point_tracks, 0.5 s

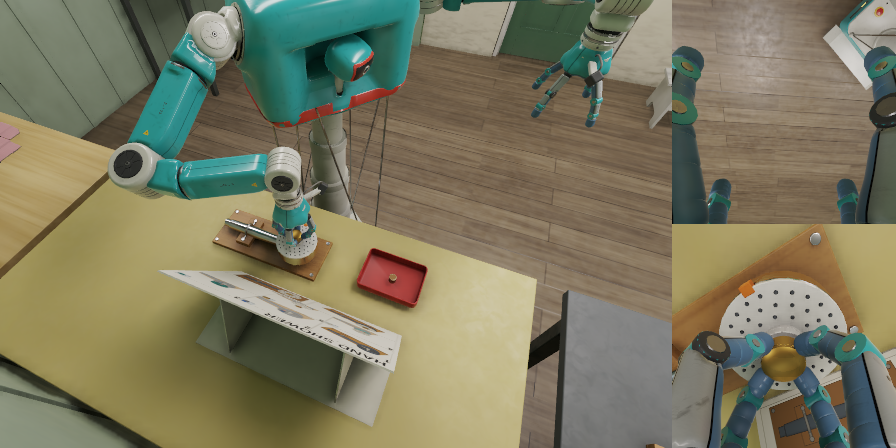R -98 25 853, 2 60 80, -14 79 -59, 24, tips 0 -19 123, 19 0 122, 0 19 123, -19 0 123. L 483 -260 755, 2 58 81, -90 37 -24, 126, tips 0 73 123, 73 0 123, 0 -73 123, -73 0 123. Base. Camera 792, -2 -59 -81
0: (288.5, 201.1, 0.757)
1: (296.4, 226.0, 0.866)
2: (292.7, 240.9, 0.840)
3: (0.000, -0.019, 0.123)
4: (0.019, 0.000, 0.122)
5: (0.000, 0.019, 0.123)
6: (-0.019, 0.000, 0.123)
10: (593.8, 45.7, 0.658)
11: (535.5, 111.3, 0.737)
12: (586.2, 91.9, 0.773)
13: (0.000, 0.073, 0.123)
14: (0.073, 0.000, 0.123)
15: (0.000, -0.073, 0.123)
16: (-0.073, 0.000, 0.123)
base: (0.000, 0.000, 0.000)

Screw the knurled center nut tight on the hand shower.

0: (288.4, 200.9, 0.758)
1: (300.1, 231.8, 0.856)
2: (288.2, 234.5, 0.852)
3: (0.000, -0.008, 0.117)
4: (0.004, 0.000, 0.115)
5: (0.000, 0.000, 0.114)
6: (-0.004, 0.000, 0.116)
10: (593.7, 45.6, 0.658)
11: (535.4, 111.2, 0.737)
12: (586.1, 91.8, 0.773)
